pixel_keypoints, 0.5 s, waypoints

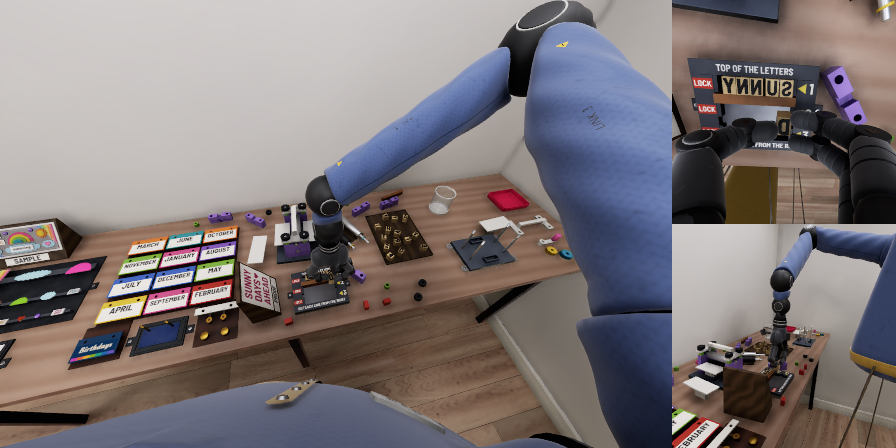R -17 180 757, 1 67 75, 98 -17 13, 11, tips 0 -18 158, 15 16 160, -15 16 160. Base. Camera 756, 0 -67 -74

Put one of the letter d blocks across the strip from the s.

R493551505492580506497578504t500502499i500497499m500497499 B500500500
